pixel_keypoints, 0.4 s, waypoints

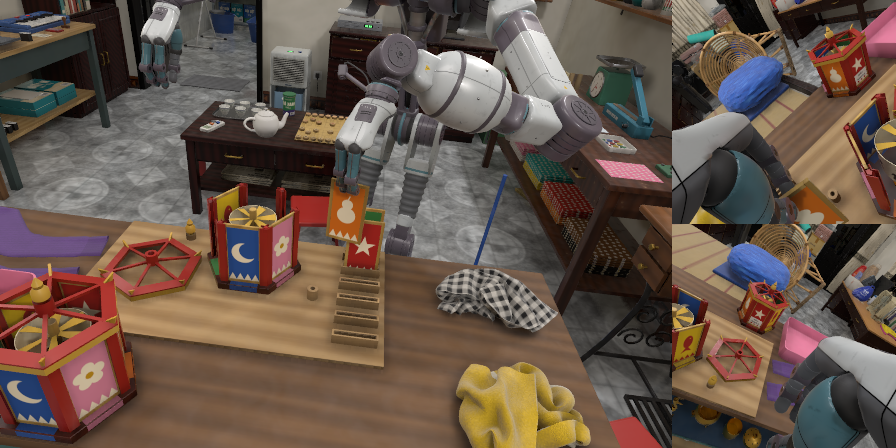R -422 -366 1139, -8 84 54, -27 50 -82, 26, tips 22 35 153, 30 82 155, 6 81 154. L 28 -83 922, -8 83 54, 36 -48 80, 0, tips 22 -48 153, 30 -68 154, 6 -67 155. Camera 694, 8 -84 -54

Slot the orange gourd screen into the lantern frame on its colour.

R325204500336279498327284503t500500500i500500500m500500500 L474279498475367495467369501t501486495i500508497m500506497
